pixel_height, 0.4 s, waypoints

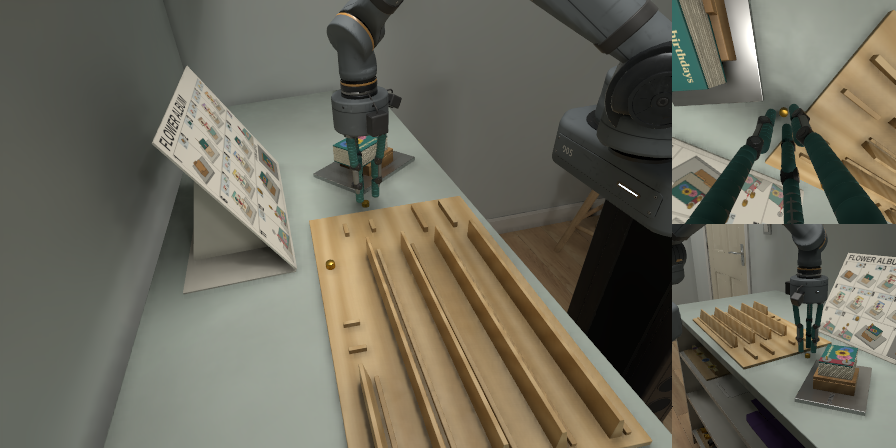R 19 425 709, 0 100 0, 100 0 -8, 25. Camera 461, -5 58 82, 100 9 0

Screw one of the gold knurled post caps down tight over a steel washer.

R364197018500500500499
